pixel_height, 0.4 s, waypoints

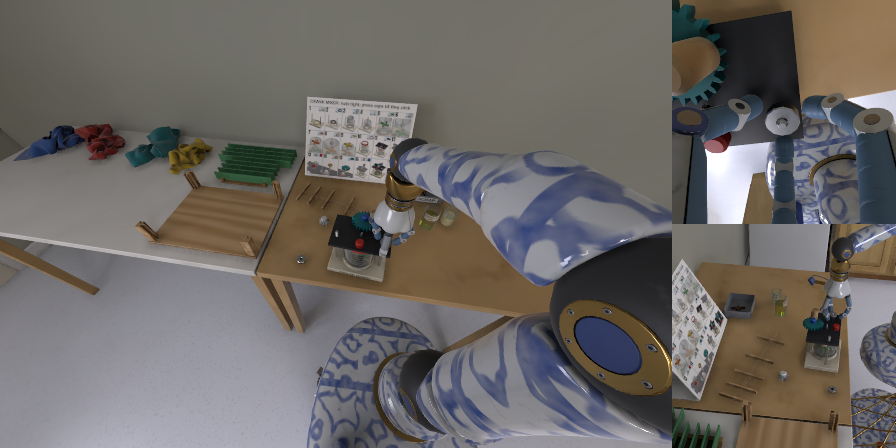R 131 482 334, 0 100 0, 62 1 -79, 38, tips 0 -29 147, 23 13 146, -22 13 146. Base. Camera 624, 0 77 63, 100 0 0

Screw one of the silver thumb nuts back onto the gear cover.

R386238158500499500507t500498500i503502500m496502500 B500500500
